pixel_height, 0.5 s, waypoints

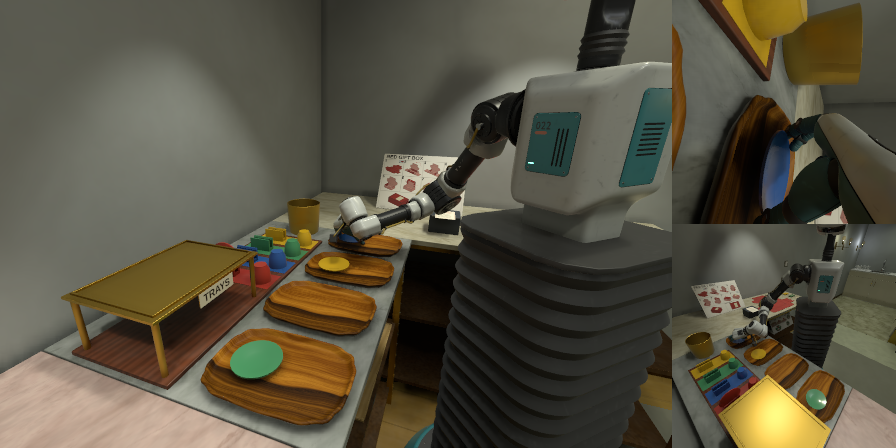R 65 419 1077, 45 76 47, -68 -5 73, 87, tips 15 -5 125, 24 100 125, 6 94 126, -10 41 58, -21 40 52. Base. Camera 445, 1 32 95, 100 -2 0

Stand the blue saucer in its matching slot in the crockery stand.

R336221086490490510485t501517503i499486502m500497500r499501499l500502498 B500500500
